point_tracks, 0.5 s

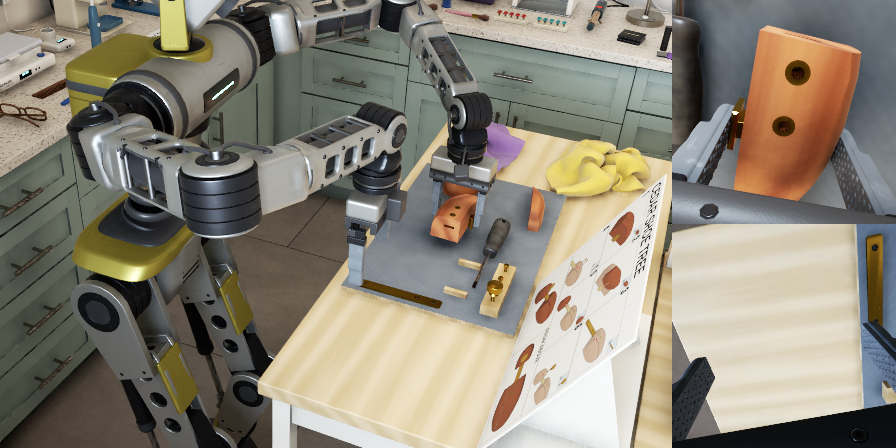R 50 45 1247, -4 84 55, 35 -50 79, 110. L 226 -19 1561, -4 84 54, -90 -27 35, 70. Base. Camera 876, 4 -84 -55
0: (373.9, 183.8, 1.181)
1: (353.9, 277.5, 1.195)
2: (381.9, 231.2, 1.298)
10: (464.0, 155.9, 1.495)
11: (433.5, 206.5, 1.576)
12: (479.4, 219.2, 1.545)
base: (0.000, 0.000, 0.000)

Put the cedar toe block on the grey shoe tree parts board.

0: (373.8, 183.8, 1.181)
1: (353.8, 277.4, 1.195)
2: (381.8, 231.2, 1.298)
10: (462.9, 136.0, 1.462)
11: (432.2, 193.4, 1.529)
12: (477.2, 196.3, 1.527)
